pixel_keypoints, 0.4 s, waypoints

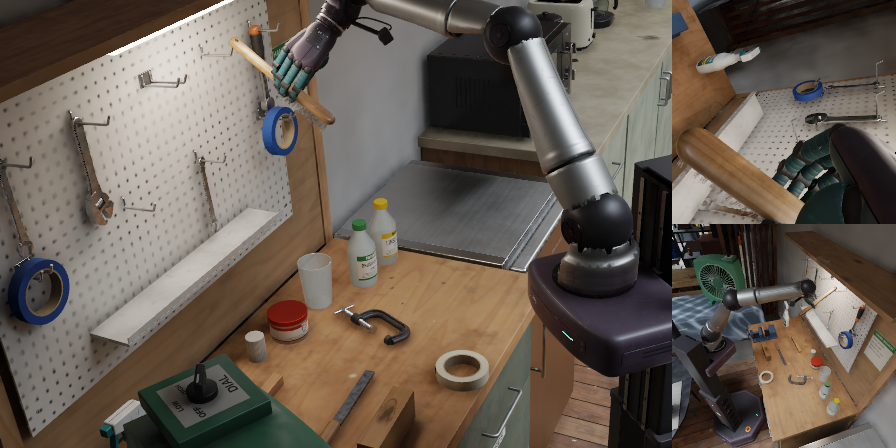R -81 -263 1773, -42 64 64, -43 48 -76, 23, tips 16 27 124, 22 66 125, 4 65 125, -12 63 122, -28 63 109. Camera 1213, -9 -88 -47

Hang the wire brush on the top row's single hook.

R480240504459305500452313506t499539482i498478491m500488495r501492497l500500500
